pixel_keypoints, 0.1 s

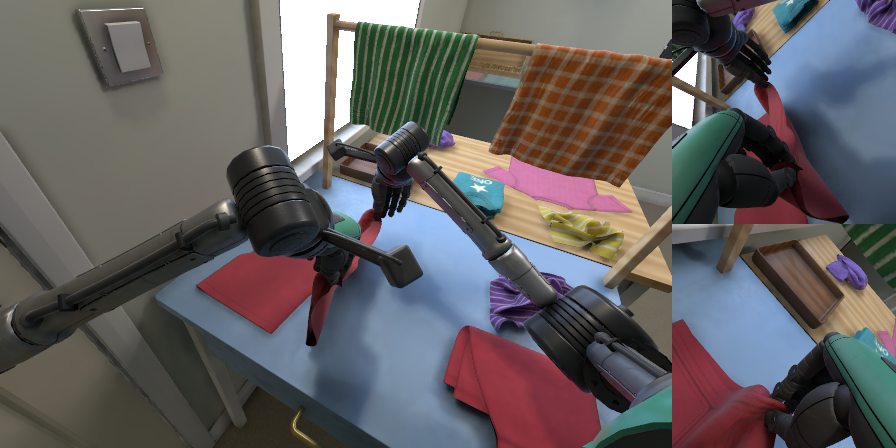R 93 -29 647, -6 77 64, 21 -61 76, 0, tips 16 29 123, 21 45 124, 4 43 123, -12 47 122, -28 49 109. L -6 76 416, -11 74 67, -47 55 -69, 0, tips 16 -49 122, 21 -64 125, 4 -61 126, -13 -55 122, -28 -57 109. Base. Head -20 32. Camera 1281, 5 -77 -64

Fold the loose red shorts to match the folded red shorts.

R557404506546482505547474505t504539482i497481489m501492495r500500500l500500500 L510479509496582508502569507t505467478i499522491m500514494l500500500 B494496515
